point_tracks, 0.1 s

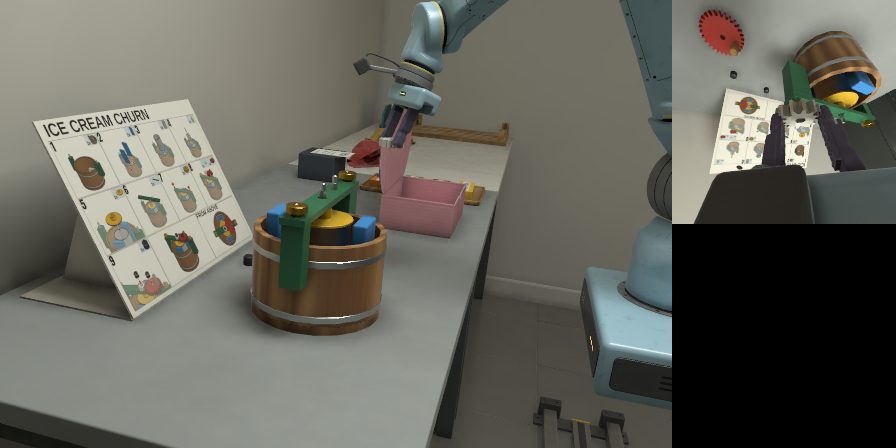R 89 -150 1092, -41 91 12, 39 29 -87, 33. Base. Camera 407, 7 -96 -28
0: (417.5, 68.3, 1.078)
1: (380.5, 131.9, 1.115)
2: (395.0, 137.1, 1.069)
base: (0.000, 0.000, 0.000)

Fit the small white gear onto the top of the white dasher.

0: (398.2, 68.2, 1.031)
1: (361.5, 135.2, 1.062)
2: (374.0, 139.8, 1.025)
